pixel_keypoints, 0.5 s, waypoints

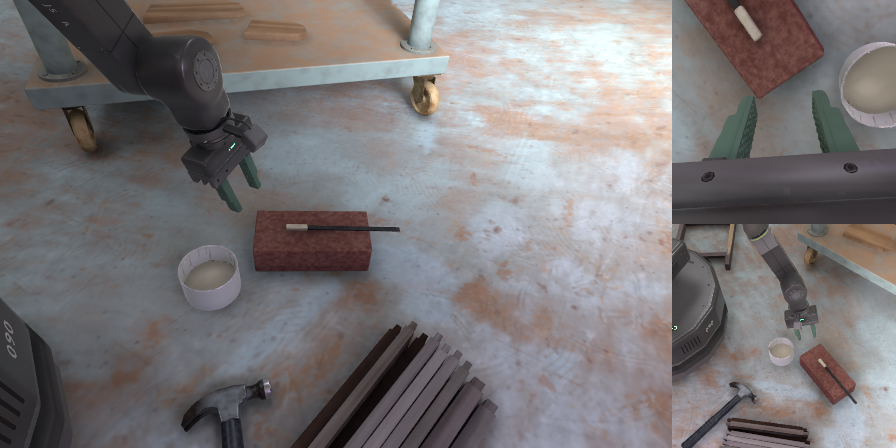R -152 -52 672, 16 61 77, -47 74 -49, 44. Camera 627, 6 -69 -73

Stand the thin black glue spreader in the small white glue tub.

R490397578521441563521484558
